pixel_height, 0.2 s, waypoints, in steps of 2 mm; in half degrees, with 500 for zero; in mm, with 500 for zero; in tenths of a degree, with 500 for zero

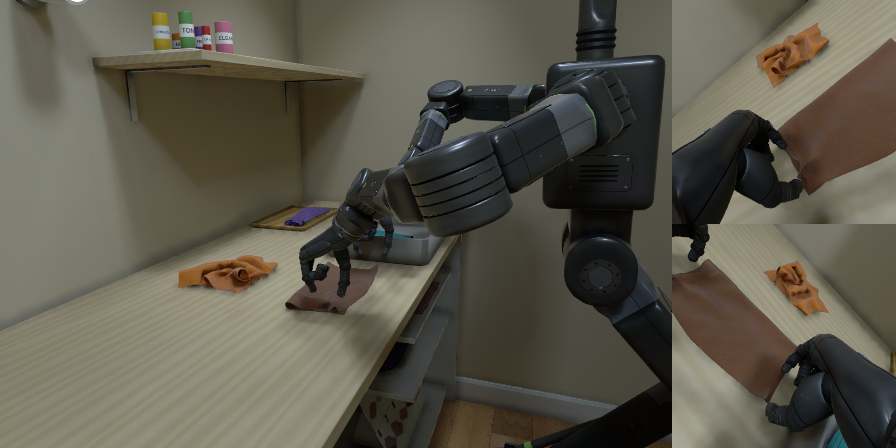R 78 339 1115, 0 100 -6, -100 0 5, 28, tips 15 17 124, 15 77 125, 6 43 74, -9 41 66, -21 39 60. L -25 343 888, 3 100 6, 91 0 -42, 28, tips 15 -17 125, 15 -76 125, 6 -43 74, -10 -40 66, -22 -39 60. Base. Camera 1191, 0 24 97, 100 2 0

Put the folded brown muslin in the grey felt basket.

R361244433501480500499t500500500i500501500m500500500r500500500l500500500 L326280430496522504499t500500500i500500500m500500500r500500499l500500500 B500501500
